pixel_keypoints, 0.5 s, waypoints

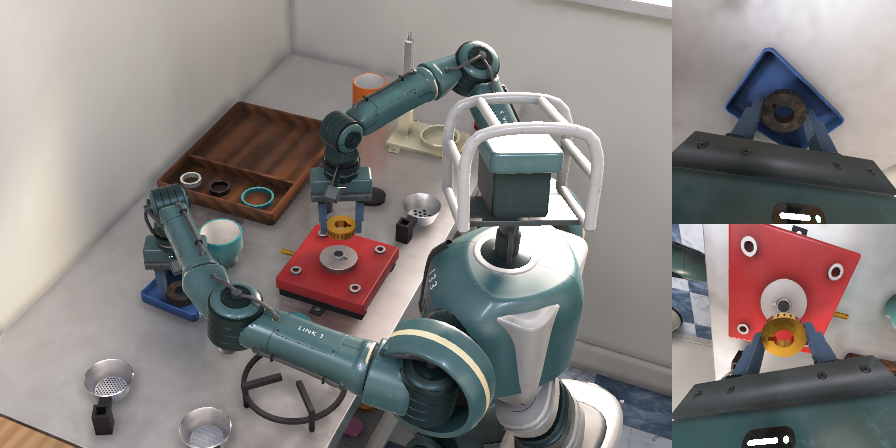R 10 3 1742, 0 79 61, -100 3 -3, 55. L -292 127 1740, 1 78 62, -100 0 1, 56. Base. Camera 1202, 0 -78 -62

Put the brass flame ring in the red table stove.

R501446494520526491484523496 L339529502329601502364601502 B500500500
